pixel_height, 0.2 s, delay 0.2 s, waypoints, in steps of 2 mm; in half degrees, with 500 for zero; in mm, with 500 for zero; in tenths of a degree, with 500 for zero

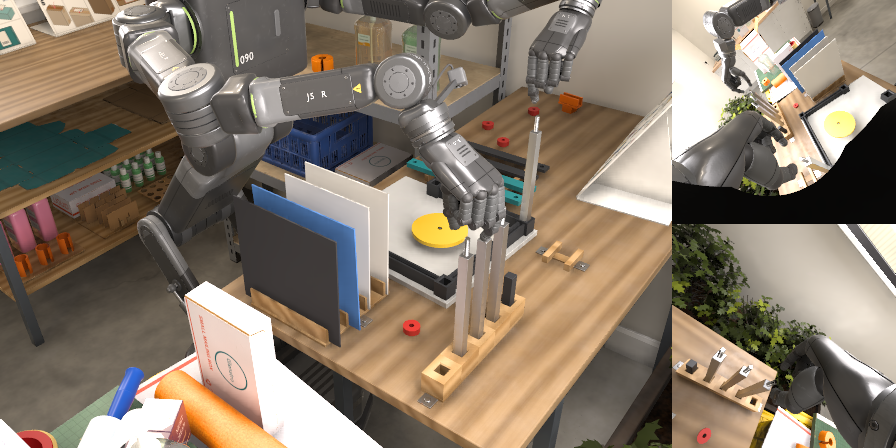R 160 554 805, 0 100 0, 75 0 -66, 19, tips 15 23 124, 15 70 125, 6 43 74, -10 40 66, -21 39 60. L 339 515 1161, -1 100 0, 67 1 74, 18, tips 15 -24 124, 15 -70 126, 6 -44 75, -10 -41 66, -21 -40 59. Base. Camera 1629, -3 56 83, 100 5 0

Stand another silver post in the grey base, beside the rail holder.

R468243523500499499499t500500500i500500500m500500499r500500500l500499500 L541090556499500500499t500500500i500500500m500501498r500500500l500500499 B500500500
